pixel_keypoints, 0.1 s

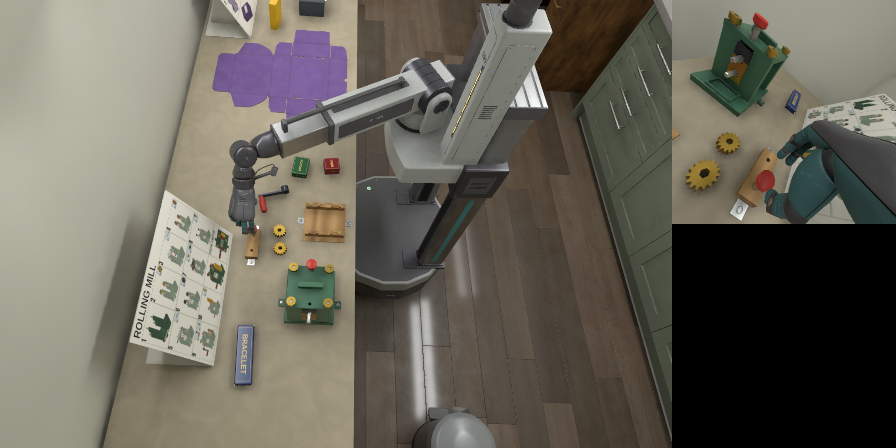R -263 -5 1415, -6 46 89, -3 89 -46, 42, tips 15 19 122, 23 76 123, 6 76 123, -9 31 79, -18 32 70. Base. Camera 1370, 6 -47 -88

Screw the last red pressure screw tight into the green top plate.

R411471509416486508413512508t499500500i500500500m500500500r500500499l500500501 B500500500
